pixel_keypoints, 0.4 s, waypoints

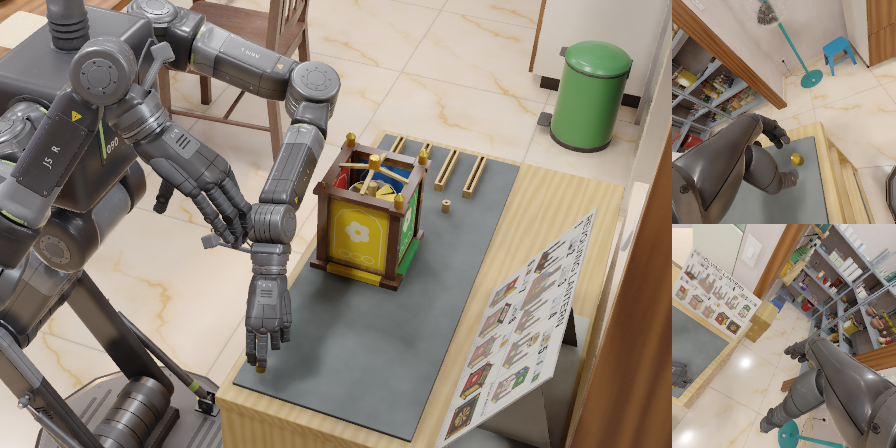R -168 -9 1178, -3 77 64, 94 25 -25, 96, tips 15 -12 123, 21 106 124, 4 106 125, -13 107 122, -28 104 102. L -134 215 1633, -4 77 64, 1 -64 77, 40, tips 15 -19 124, 23 -74 125, 6 -74 125, -10 -40 66, -21 -39 60. Base. Camera 2119, 3 -77 -64

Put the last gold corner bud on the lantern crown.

R360371500325471500408505500 L423631512426688509424719515t500494500i500507500m500508500r500500500l500500500 B500500500
